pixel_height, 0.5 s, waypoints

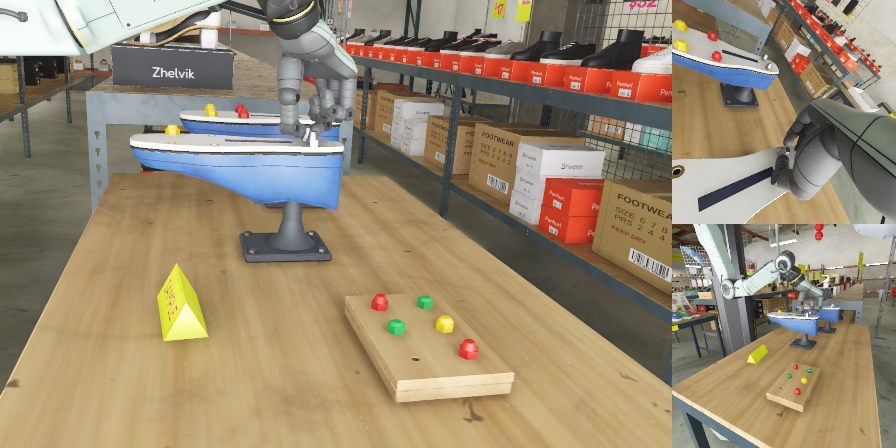R -29 137 860, 0 100 0, 56 0 83, 8, tips 22 37 129, 23 76 131, 8 53 88, -13 48 79. Base. Camera 297, 2 29 96, 100 -6 0

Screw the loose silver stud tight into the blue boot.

R308137160500474500499t500500500i500500500m500500501r500500501 B500500500
